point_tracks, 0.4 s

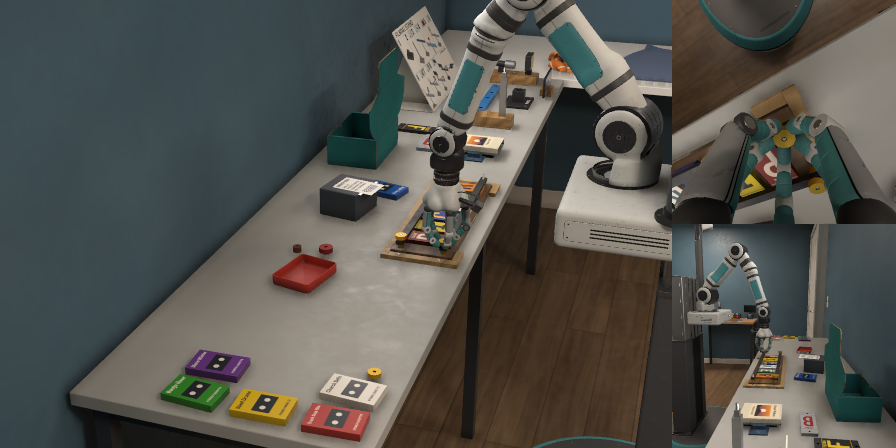R 256 37 2366, 1 91 42, -98 -8 20, 20, tips 0 -18 146, 17 -6 146, 11 15 147, -10 14 146, -17 -6 147. Base. Camera 1078, -1 -91 -42
0: (444.9, 192.1, 2.315)
1: (451.5, 239.5, 2.362)
2: (434.7, 238.1, 2.370)
3: (0.000, -0.018, 0.146)
4: (0.017, -0.006, 0.146)
5: (0.011, 0.015, 0.147)
6: (-0.010, 0.014, 0.146)
7: (-0.017, -0.006, 0.147)
base: (0.000, 0.000, 0.000)

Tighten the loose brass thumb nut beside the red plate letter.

0: (444.7, 192.0, 2.315)
1: (445.7, 240.7, 2.356)
2: (439.9, 236.7, 2.376)
3: (0.000, -0.002, 0.138)
4: (-0.003, 0.001, 0.134)
5: (-0.002, -0.003, 0.133)
6: (0.001, -0.003, 0.134)
7: (0.004, 0.003, 0.134)
